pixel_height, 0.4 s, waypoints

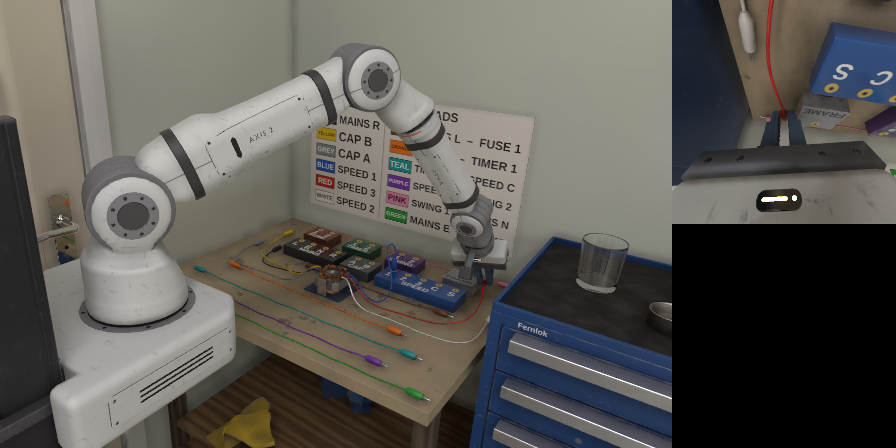R 354 548 1093, 34 84 43, -90 15 42, 11. Base. Camera 602, 1 36 93, 100 -3 0

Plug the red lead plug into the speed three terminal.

R475259099462465486489 B500500500
